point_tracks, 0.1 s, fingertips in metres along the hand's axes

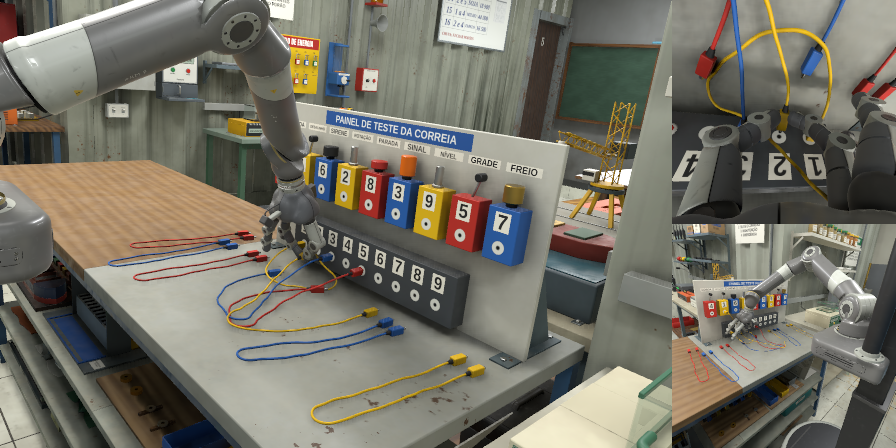R -79 64 1274, 10 83 55, -75 -30 59, 7, tips 0 -16 174, 30 95 176, 0 14 176, -30 95 176. Base. Camera 467, 9 -96 -27
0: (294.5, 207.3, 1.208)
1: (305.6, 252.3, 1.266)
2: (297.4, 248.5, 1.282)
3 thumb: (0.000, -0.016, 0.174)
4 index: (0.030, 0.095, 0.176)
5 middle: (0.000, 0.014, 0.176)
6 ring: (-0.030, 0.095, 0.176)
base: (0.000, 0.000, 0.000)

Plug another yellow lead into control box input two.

0: (296.0, 207.2, 1.210)
1: (305.9, 251.6, 1.271)
2: (299.9, 248.8, 1.282)
3 thumb: (0.000, 0.011, 0.159)
5 middle: (0.000, -0.028, 0.150)
